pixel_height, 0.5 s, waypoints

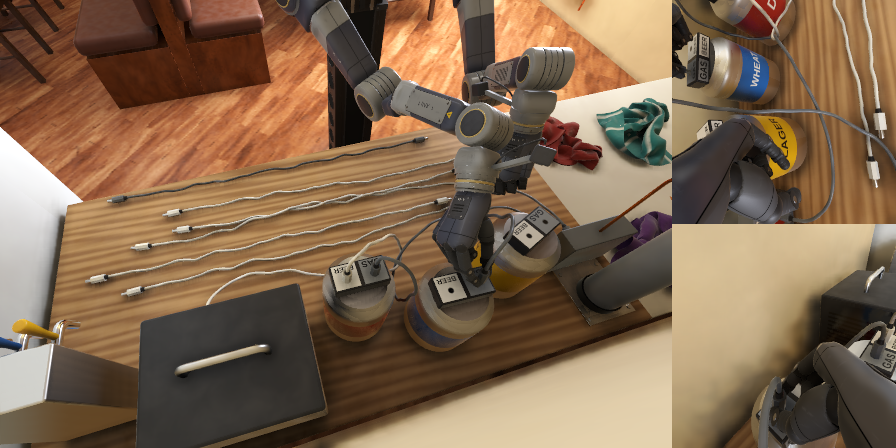R 240 511 213, 41 74 -54, -78 -3 -63, 4, tips 15 34 124, 16 59 125, 7 45 62, -10 43 56, -22 42 51. L 365 570 451, 43 90 7, 56 -32 76, 12, tips 15 -27 124, 15 -66 125, 7 -44 74, -10 -40 66, -21 -39 59. Base. Camera 736, 0 85 52, 100 0 0

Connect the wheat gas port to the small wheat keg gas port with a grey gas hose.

R481278223500500500496t502513496i503487495m500500500r500500500l500500500 L503182166t500500500i500500500m500500500r500500499l501500500 B500500500
